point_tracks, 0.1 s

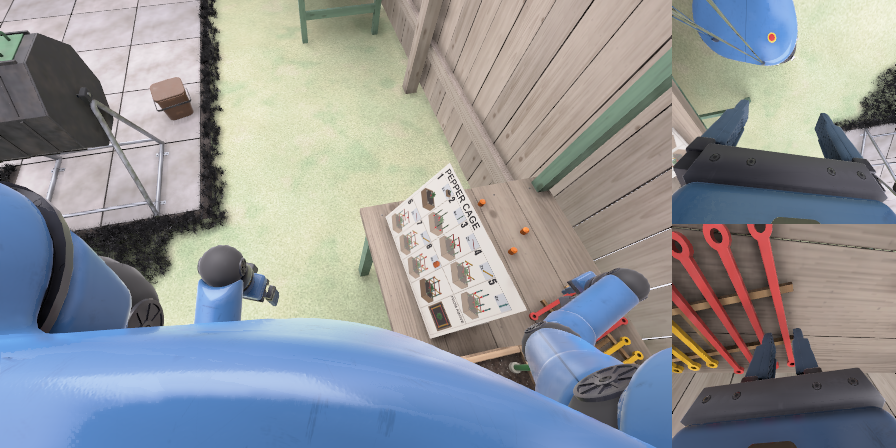R 697 212 867, 21 33 92, -45 -80 39, 27. L -198 173 715, 0 44 90, -98 -17 9, 94. Base. Camera 1618, 0 -44 -90
0: (596.9, 290.0, 0.757)
1: (578.2, 302.2, 0.858)
2: (566.1, 287.9, 0.876)
10: (238.8, 281.1, 0.608)
11: (231.0, 289.7, 0.720)
12: (275.9, 298.8, 0.710)
base: (0.000, 0.000, 0.000)

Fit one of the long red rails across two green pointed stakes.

0: (592.3, 291.5, 0.770)
1: (574.8, 303.4, 0.871)
2: (562.8, 289.3, 0.889)
10: (238.8, 281.0, 0.608)
11: (231.0, 289.7, 0.721)
12: (275.9, 298.8, 0.711)
